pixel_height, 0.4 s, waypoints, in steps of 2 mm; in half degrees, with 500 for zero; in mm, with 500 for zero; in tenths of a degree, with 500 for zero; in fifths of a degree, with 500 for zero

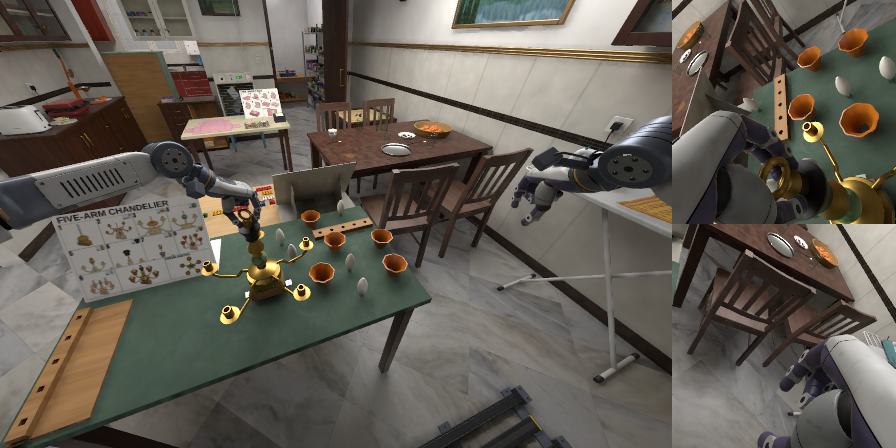R 417 301 406, 2 100 9, 17 -9 98, 26, tips 15 18 124, 15 76 125, 7 43 74, -10 40 66, -21 39 59. L -243 381 473, 0 100 0, -78 0 -62, 20, tips 17 -29 124, 24 -65 125, 6 -64 125, -10 -43 56, -22 -42 51. Base. Head 0 40. Camera 1479, 0 64 77, 100 0 0

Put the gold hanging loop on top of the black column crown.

R520210589500500500501t500500500i500500501m500500500r500500500l499500500 L245219549500596500485t497485496i499507498m499509496r500500500l500500500 B500500500
